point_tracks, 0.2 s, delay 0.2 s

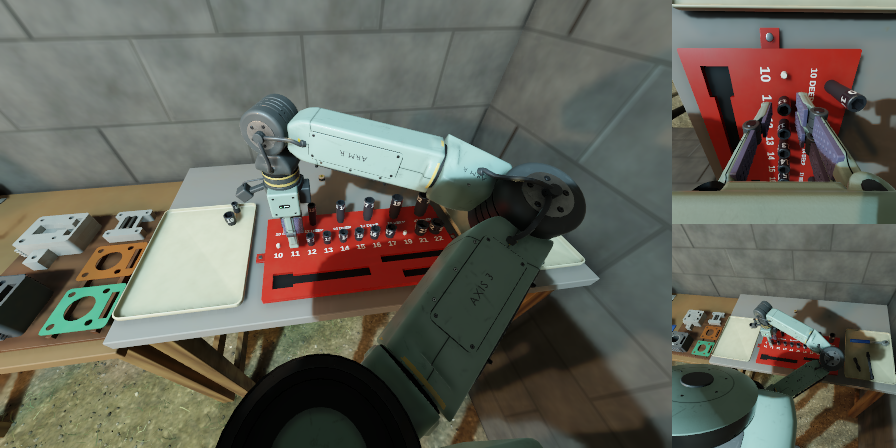R -95 22 534, 0 69 73, -13 -72 68, 30. Base. Camera 459, 0 -69 -73
0: (283.9, 190.6, 0.447)
1: (292.5, 241.6, 0.517)
2: (292.3, 224.8, 0.551)
base: (0.000, 0.000, 0.000)

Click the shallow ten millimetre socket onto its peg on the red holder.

0: (260.1, 156.2, 0.424)
1: (273.7, 214.3, 0.495)
2: (272.1, 198.8, 0.528)
